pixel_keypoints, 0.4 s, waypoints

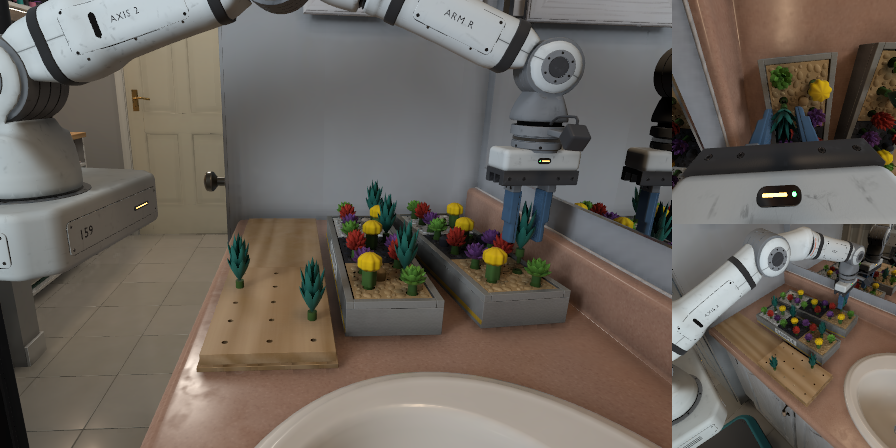R 268 12 662, -3 96 28, -98 2 -18, 32. Base. Camera 302, 2 -96 -28

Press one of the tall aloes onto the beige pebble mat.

R696402506691526501677526510 B500500500
